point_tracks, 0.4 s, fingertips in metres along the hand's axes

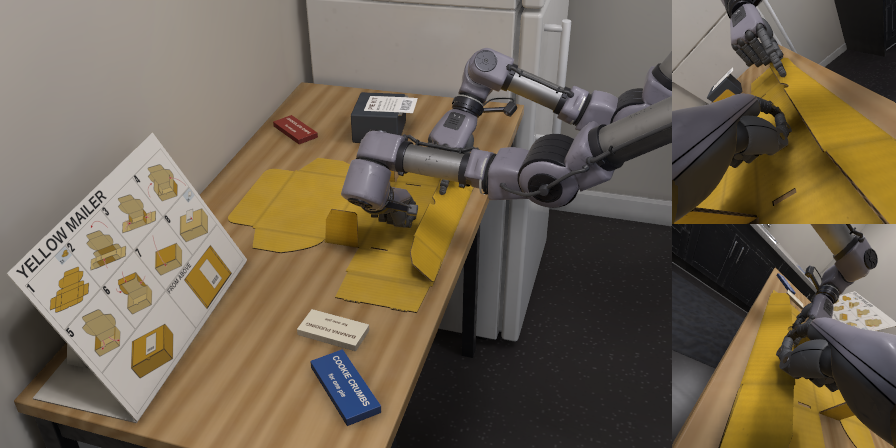R 237 -93 1725, -11 88 47, -52 35 -78, 0, tips 33 78 95, 27 111 121, 5 40 64, -11 37 59, -27 36 55. L 121 21 1636, 9 77 63, -36 62 -70, 0, tips 32 -78 95, 26 -110 121, 5 -41 64, -11 -37 59, -27 -36 55. Base. Camera 1809, -7 -82 -57
0: (459.8, 123.7, 1.669)
1: (451.6, 176.3, 1.733)
2: (447.6, 179.4, 1.718)
3 thumb: (0.033, 0.078, 0.095)
4 index: (0.027, 0.111, 0.121)
5 middle: (0.005, 0.040, 0.064)
6 ring: (-0.011, 0.037, 0.059)
7 little: (-0.027, 0.036, 0.055)
10: (393.9, 184.7, 1.560)
11: (395.3, 236.8, 1.629)
12: (398.5, 230.5, 1.643)
13 thumb: (0.032, -0.078, 0.095)
14 index: (0.026, -0.110, 0.121)
15 middle: (0.005, -0.041, 0.064)
16 ring: (-0.011, -0.037, 0.059)
17 little: (-0.027, -0.036, 0.055)
base: (0.000, 0.000, 0.000)

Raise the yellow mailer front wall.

0: (469.2, 124.3, 1.667)
1: (456.3, 176.2, 1.732)
2: (452.1, 178.9, 1.716)
3 thumb: (0.034, 0.079, 0.094)
4 index: (0.026, 0.098, 0.125)
5 middle: (0.005, 0.041, 0.064)
6 ring: (-0.011, 0.038, 0.059)
10: (396.6, 189.7, 1.566)
11: (397.0, 243.1, 1.630)
12: (400.2, 237.0, 1.645)
13 thumb: (0.033, -0.078, 0.095)
14 index: (0.025, -0.090, 0.127)
